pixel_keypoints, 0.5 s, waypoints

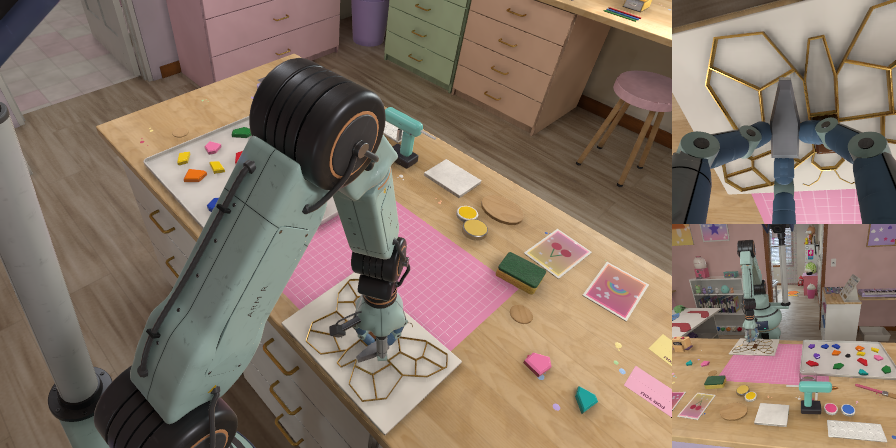R 86 235 942, 7 73 67, 0 -68 74, 24, tips 0 -19 146, 18 11 146, -17 10 146. Base. Camera 891, 2 -70 -71

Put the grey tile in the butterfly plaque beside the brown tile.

R519613518523677524520659512t500507497i490494496m508496496 B500500500
